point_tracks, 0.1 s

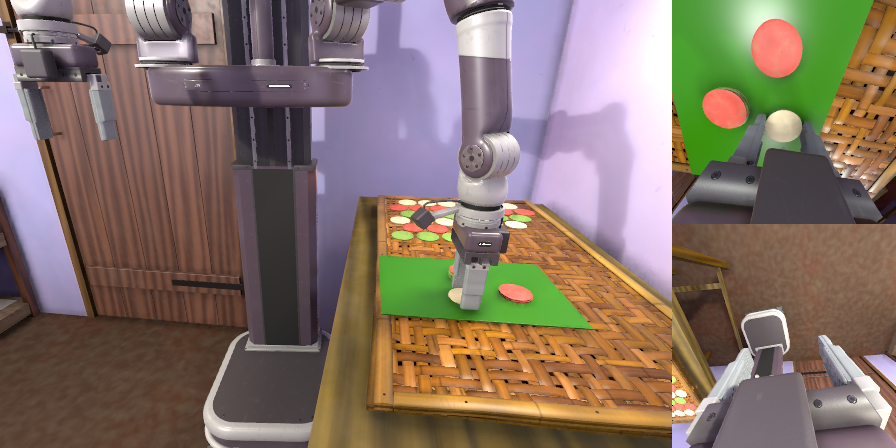R -413 -146 570, -1 93 37, -100 -1 1, 94. L 214 111 594, -1 93 37, -9 37 -93, 51. Base. Camera 377, 1 -93 -37
0: (52.8, 46.2, 0.526)
1: (109.7, 130.9, 0.569)
2: (38.3, 130.1, 0.570)
10: (475.9, 222.6, 0.550)
11: (470.2, 302.5, 0.561)
12: (459.7, 279.4, 0.627)
base: (0.000, 0.000, 0.000)

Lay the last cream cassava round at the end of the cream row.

0: (53.0, 46.1, 0.526)
1: (109.9, 130.8, 0.569)
2: (38.5, 130.0, 0.571)
10: (482.3, 208.0, 0.556)
11: (476.6, 287.4, 0.568)
12: (465.6, 266.1, 0.633)
